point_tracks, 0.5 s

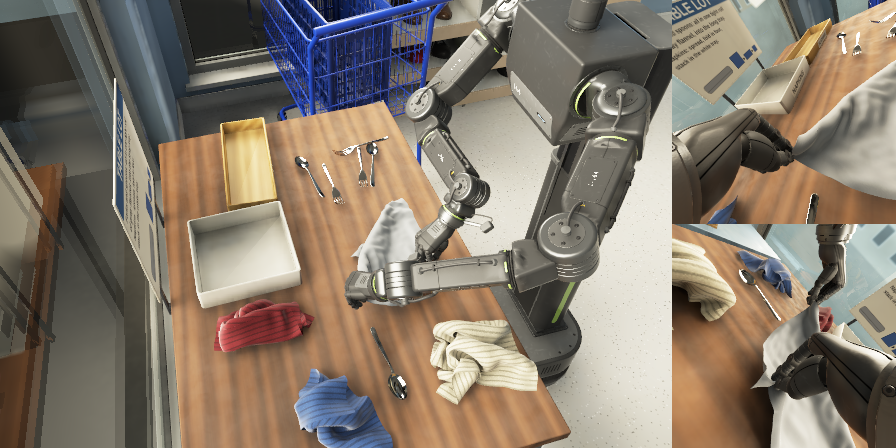R 227 94 1317, 2 70 72, -85 39 -35, 0, tips 10 35 104, 18 39 104, 4 42 107, -11 38 102, -24 40 92. L 62 157 1213, 9 54 84, 88 35 -32, 0, tips 12 -38 104, 18 -42 106, 3 -37 105, -10 -38 103, -23 -39 92. Base. Camera 1906, -3 -67 -74
0: (435.6, 227.4, 1.231)
1: (433.3, 260.5, 1.320)
2: (426.7, 263.9, 1.313)
3: (0.010, 0.035, 0.104)
4: (0.018, 0.039, 0.104)
5: (0.004, 0.042, 0.107)
6: (-0.011, 0.038, 0.102)
7: (-0.024, 0.040, 0.092)
10: (360.6, 268.6, 1.113)
11: (367.3, 296.1, 1.210)
12: (359.2, 292.5, 1.216)
13: (0.012, -0.038, 0.104)
14: (0.018, -0.042, 0.106)
15: (0.003, -0.037, 0.105)
16: (-0.010, -0.038, 0.103)
17: (-0.023, -0.039, 0.092)
base: (0.000, 0.000, 0.000)

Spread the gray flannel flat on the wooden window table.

0: (414.0, 183.7, 1.224)
1: (414.1, 223.9, 1.304)
2: (408.2, 227.7, 1.294)
3: (0.017, 0.065, 0.087)
4: (0.015, 0.023, 0.096)
5: (0.004, 0.030, 0.100)
7: (-0.023, 0.040, 0.092)
10: (370.7, 246.6, 1.079)
11: (370.9, 274.9, 1.180)
12: (361.9, 272.2, 1.183)
13: (0.017, -0.067, 0.086)
14: (0.016, -0.023, 0.096)
15: (0.004, -0.029, 0.100)
16: (-0.010, -0.039, 0.103)
17: (-0.023, -0.040, 0.092)
